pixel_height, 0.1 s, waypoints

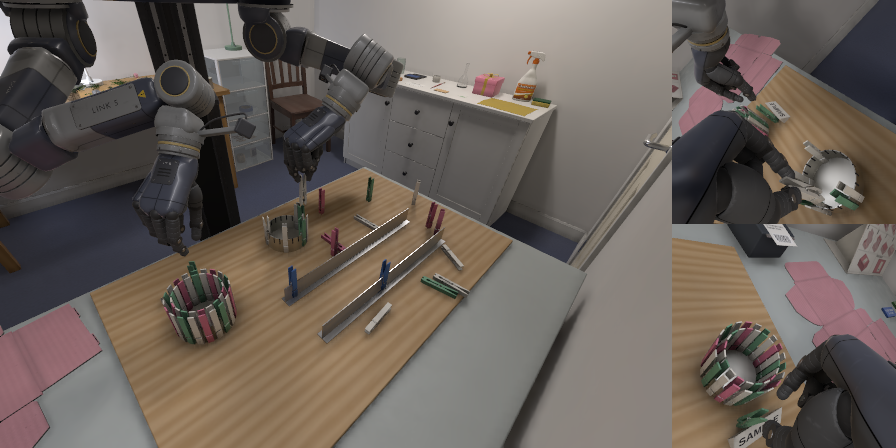R -228 345 383, 0 100 0, -16 0 -99, 12, tips 15 28 124, 15 66 126, 6 44 75, -10 40 66, -22 39 60. L -53 305 547, -4 100 -2, 87 5 50, 0, tips 15 -37 124, 17 -58 125, 6 -45 63, -10 -42 56, -22 -42 51. Base. Camera 473, 3 61 79, 100 -4 0

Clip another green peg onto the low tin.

R182242129500506500499t501499500i501500500m500499499r500500500l500500500 L302175167500500500500t502483494i502516493m500500500r500500500l500500501 B500500500
